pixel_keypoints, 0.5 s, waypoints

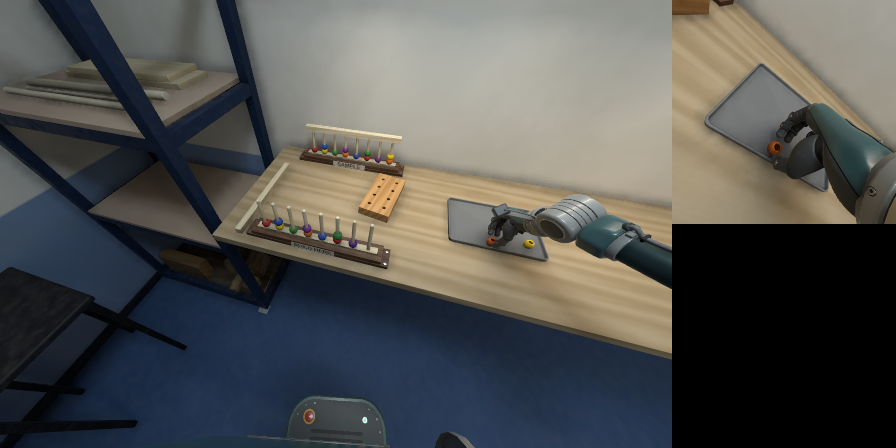R 453 38 634, 1 65 76, 29 -73 62, 26, tips 15 26 124, 24 67 125, 6 67 125, -10 40 66, -22 40 59. Base. Camera 1423, 0 -65 -76

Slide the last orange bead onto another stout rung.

R681470525657521527655507518t500500500i500500500m500499500r500500499l501500499 B500501500
